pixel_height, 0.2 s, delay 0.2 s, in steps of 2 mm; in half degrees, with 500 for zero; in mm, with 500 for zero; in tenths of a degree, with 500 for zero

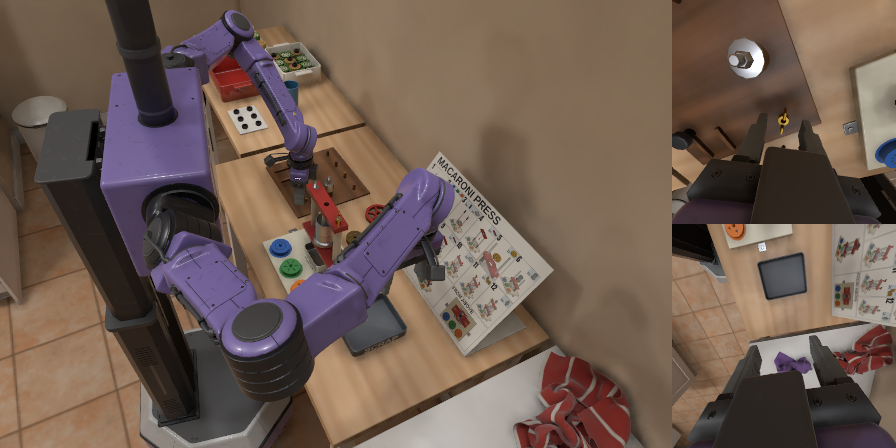R 157 717 523, -1 100 0, 90 1 44, 70. L -55 1003 1030, 1 100 0, -12 0 -99, 46. Base. Camera 1825, 4 74 67, 100 -5 0

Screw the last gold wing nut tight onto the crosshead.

R401277554 L300198401500500500500 B500500500
